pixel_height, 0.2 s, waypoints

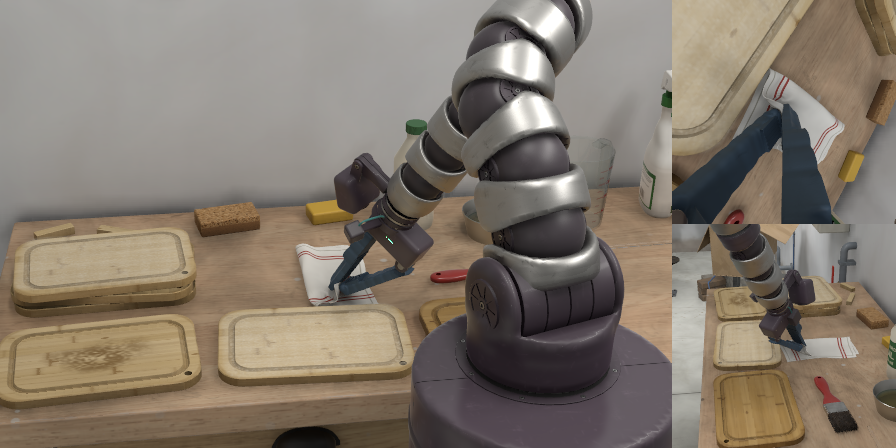R 12 914 1580, -45 84 30, -69 -54 49, 2. Camera 938, 0 45 89, 100 0 0

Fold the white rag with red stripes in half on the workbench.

R340283024500500500498
